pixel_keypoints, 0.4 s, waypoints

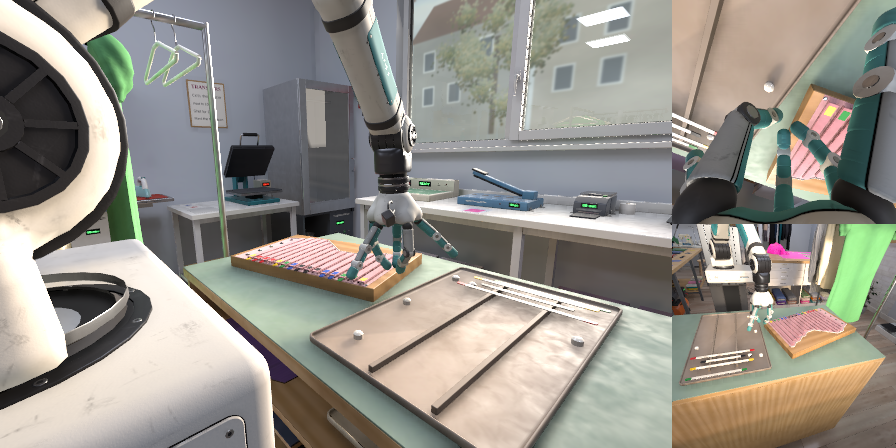R 121 82 673, 6 97 23, -36 -19 92, 16, tips 0 -16 146, 113 -37 129, 10 13 146, -10 13 147, -113 -36 129. Base. Camera 299, -2 -98 -21

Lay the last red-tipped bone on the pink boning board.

R600470509603561499599551511t500500500i500500500m500500500r500500501l500500500 B500500500
